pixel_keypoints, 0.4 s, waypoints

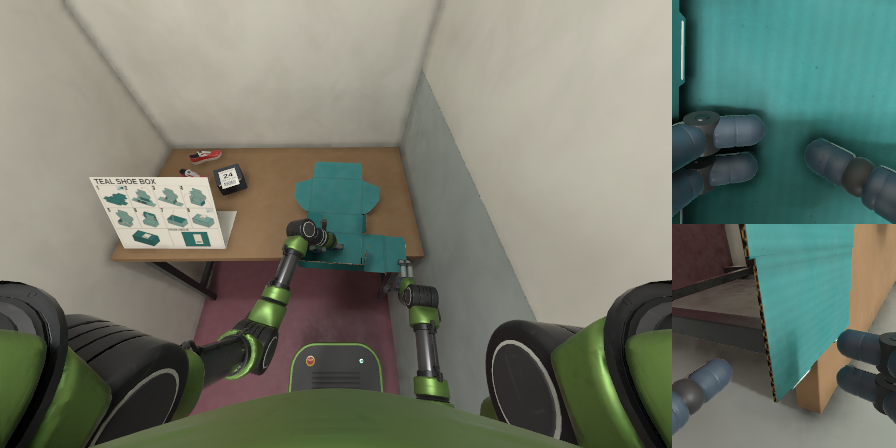R 251 183 889, 4 -41 91, 3 -91 -42, 60, tips 0 -39 137, 12 38 139, -12 38 139. L -41 104 949, 0 35 94, 100 5 -2, 23, tips 0 20 129, 12 -19 131, -12 -21 130. Base. Head 0 57. Camera 857, 0 -54 -84

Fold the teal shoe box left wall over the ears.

R564591520557572514559550520t500500500i500500500m500500500 L488526505493538505486538505t500500500i500500500m500503503 B500499500
